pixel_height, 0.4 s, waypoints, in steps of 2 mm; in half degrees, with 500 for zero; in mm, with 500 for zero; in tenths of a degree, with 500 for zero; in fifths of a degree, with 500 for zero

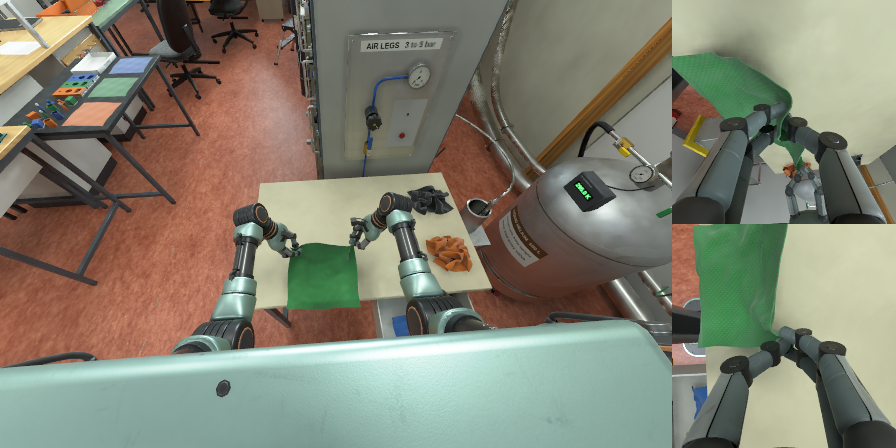R 68 742 384, -43 90 -3, -7 0 100, 0, tips 0 -1 144, 12 3 147, -12 4 148. L -140 743 354, 39 92 3, 12 -8 99, 0, tips 0 1 144, 12 -5 148, -12 -1 146. Base. Head -4 58. Camera 1640, 0 85 53, 100 0 0

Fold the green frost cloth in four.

R352229447500500499500t500522486i500480488m500479488 L296236446500500501500t500477485i500522489m500517490 B500500500
